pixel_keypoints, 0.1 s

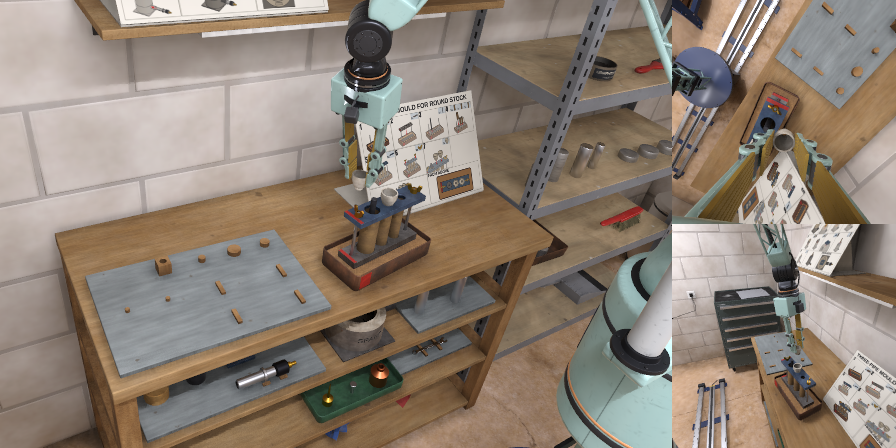R 56 -118 1323, -2 68 73, -85 -39 35, 39. Camera 947, 11 -80 -59

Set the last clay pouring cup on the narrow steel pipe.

R549344509555414510537403508
